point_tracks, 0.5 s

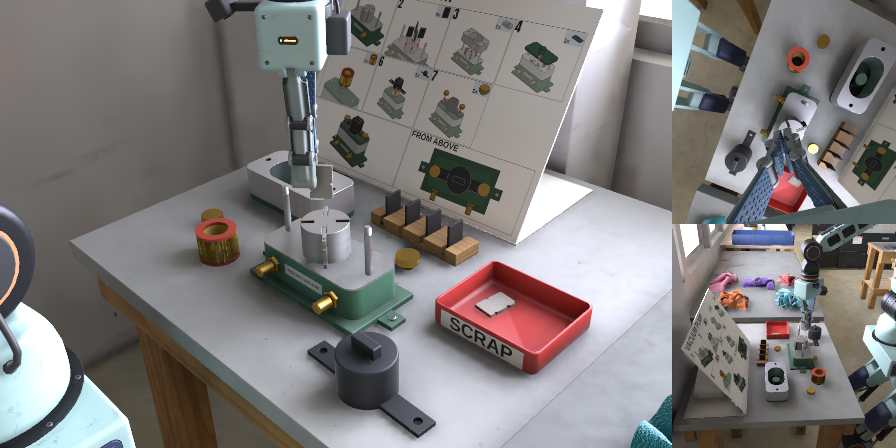R -33 -60 787, 3 86 51, 12 -50 85, 3. Camera 513, -5 -86 -51
0: (297.7, 57.5, 0.726)
1: (302.0, 171.8, 0.777)
2: (305.4, 162.4, 0.796)

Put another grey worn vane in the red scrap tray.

0: (443.8, 79.1, 0.700)
1: (422.2, 197.4, 0.744)
2: (431.3, 191.8, 0.760)
